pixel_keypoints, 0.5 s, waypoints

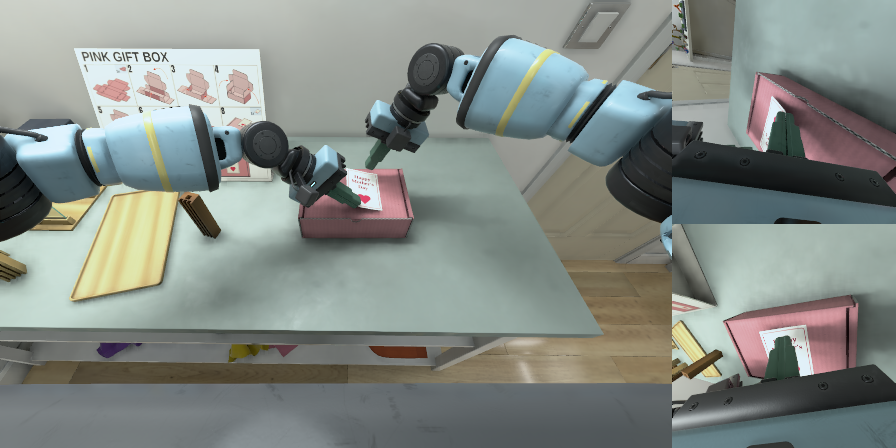R 78 -136 561, -40 52 76, 92 23 32, 0. L 36 -48 521, 74 37 56, -67 49 56, 0. Base. Head 0 53. Camera 1284, 0 -60 -80

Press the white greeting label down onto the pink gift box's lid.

R566340501530405501538409501 L469425510511471512520461506 B500500500
